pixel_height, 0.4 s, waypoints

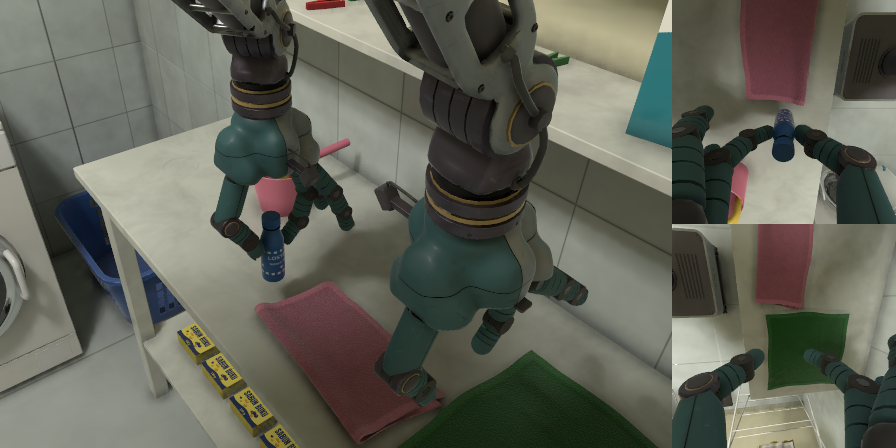R 137 534 459, 7 99 12, 78 -13 61, 68, tips 0 -49 231, 37 164 207, 0 47 234, -37 164 206. L -101 620 790, 0 100 1, -79 0 -62, 32, tips 0 31 231, 37 -128 231, 0 -29 233, -37 -130 230. Camera 753, 0 60 80, 100 -1 0

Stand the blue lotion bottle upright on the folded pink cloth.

R454360219500500500501t500500500i500500500m500500500r500500501 L315263133500500500485t500482493i500501501m500528489r500505502
